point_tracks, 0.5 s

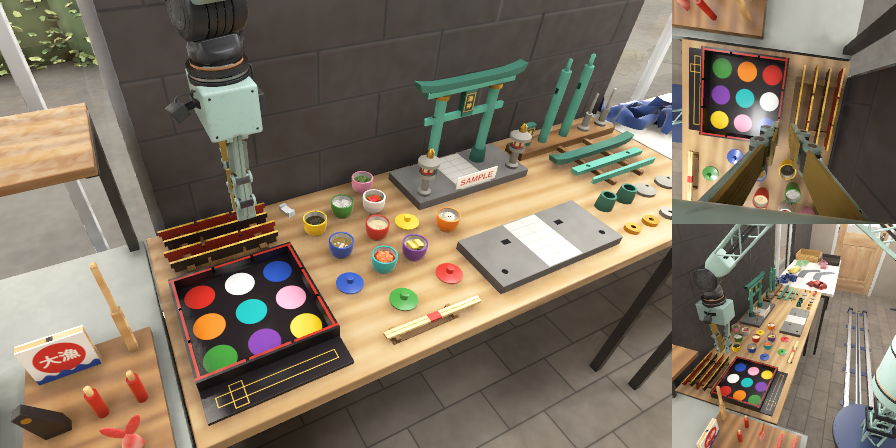R -170 -38 823, 1 77 64, -44 -58 69, 20. Base. Camera 1468, 1 -75 -66
0: (231.3, 144.5, 0.746)
1: (245.0, 208.2, 0.810)
2: (238.6, 196.3, 0.837)
base: (0.000, 0.000, 0.000)

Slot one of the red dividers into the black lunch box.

0: (198.9, 146.8, 0.783)
1: (213.4, 207.0, 0.848)
2: (208.1, 195.3, 0.875)
